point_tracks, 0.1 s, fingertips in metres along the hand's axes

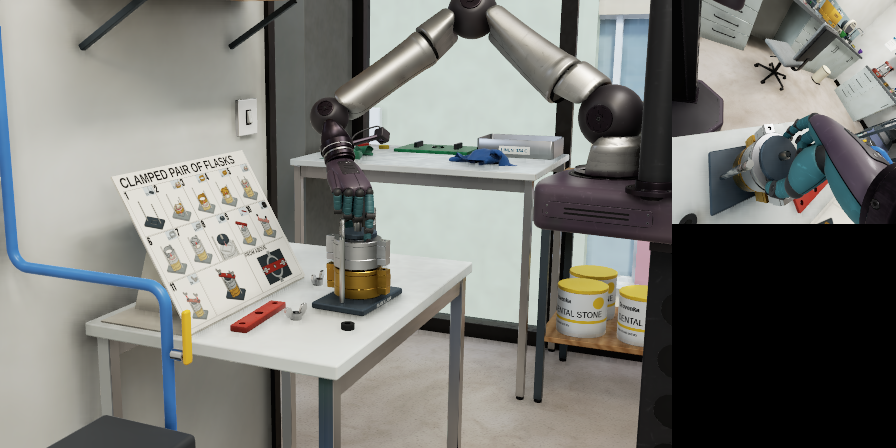R 42 13 1613, 1 98 19, 34 18 -92, 49, tips 14 3 124, 16 88 126, 6 45 63, -10 43 56, -22 42 51. Camera 482, 0 -98 -20
0: (356.9, 166.4, 1.590)
1: (350.7, 226.3, 1.645)
2: (364.1, 233.1, 1.581)
3 thumb: (0.014, 0.003, 0.124)
4 index: (0.016, 0.088, 0.126)
5 middle: (0.006, 0.045, 0.063)
6 ring: (-0.010, 0.043, 0.056)
7 little: (-0.022, 0.042, 0.051)

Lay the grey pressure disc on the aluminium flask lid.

0: (356.6, 164.2, 1.589)
1: (349.9, 223.8, 1.648)
2: (364.6, 231.4, 1.577)
3 thumb: (0.015, -0.003, 0.124)
4 index: (0.015, 0.095, 0.126)
5 middle: (0.006, 0.044, 0.070)
6 ring: (-0.010, 0.039, 0.059)
7 little: (-0.021, 0.040, 0.056)
